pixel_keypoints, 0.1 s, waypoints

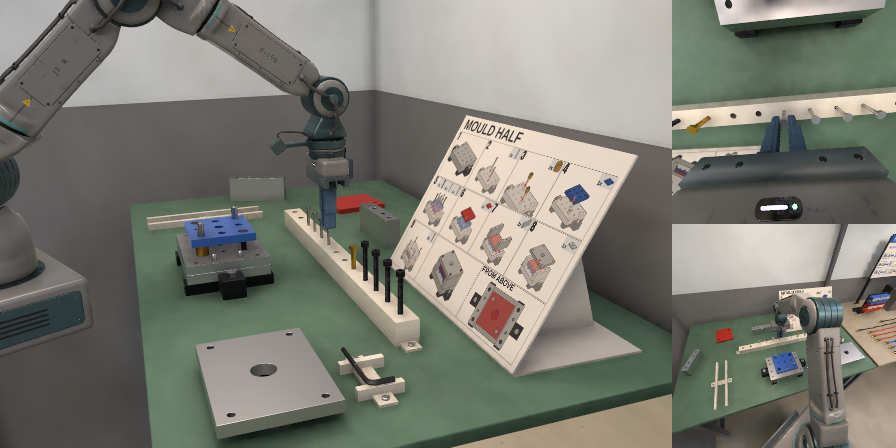R -14 -6 1172, 3 96 29, -32 -27 91, 11. Base. Camera 1263, -3 -96 -29

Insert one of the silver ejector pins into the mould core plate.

R489397500493496504489491496 B500500500
